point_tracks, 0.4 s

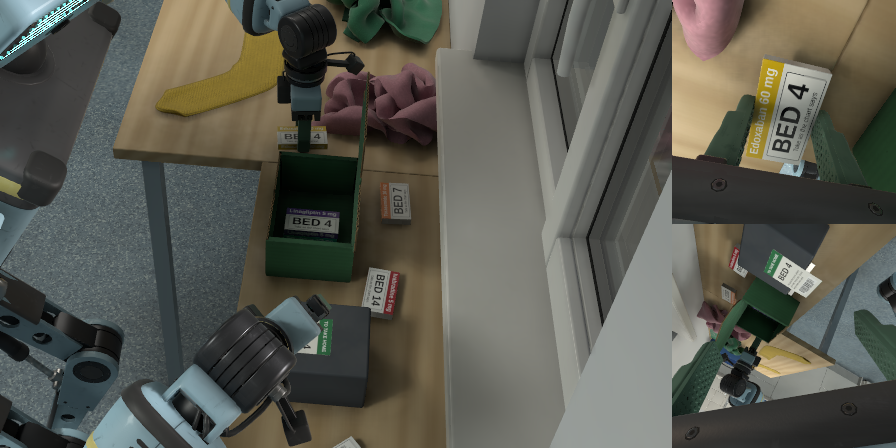R -63 129 1032, 9 3 100, -77 64 5, 110. L -57 -154 1577, -6 70 71, 8 71 -70, 47. Base. Camera 1070, 6 -69 -72
0: (260.8, 349.4, 0.912)
1: (323.6, 301.5, 1.028)
2: (235.0, 374.3, 1.035)
10: (304.2, 76.2, 1.492)
11: (302.8, 145.9, 1.554)
12: (300.6, 120.9, 1.600)
base: (0.000, 0.000, 0.000)

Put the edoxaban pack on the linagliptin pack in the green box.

0: (260.8, 349.6, 0.912)
1: (323.6, 301.6, 1.028)
2: (235.0, 374.5, 1.035)
10: (310.9, 60.7, 1.409)
11: (307.2, 134.5, 1.470)
12: (307.3, 110.6, 1.515)
